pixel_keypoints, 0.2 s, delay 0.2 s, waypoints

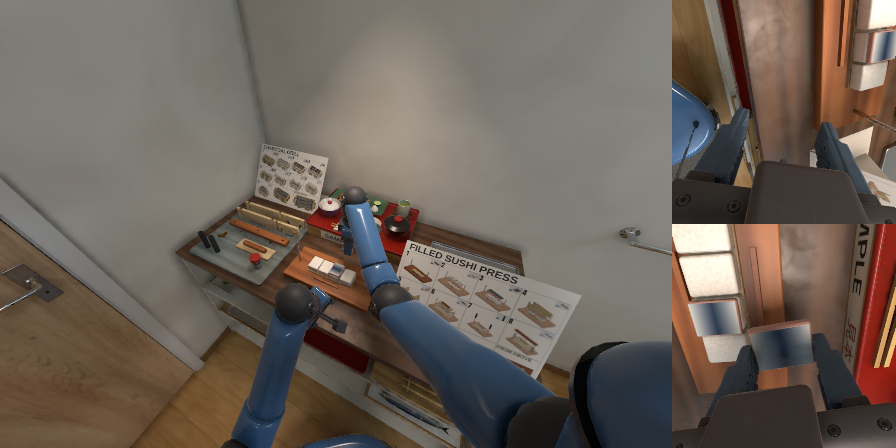R 54 82 838, -1 72 69, 33 -65 69, 53. L -43 251 644, 18 42 89, 62 -75 23, 64. Base. Head -9 41. Camera 1569, 0 -75 -66

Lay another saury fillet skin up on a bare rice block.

R494517502491561501498544492 L466653440490634448470672452 B500500500
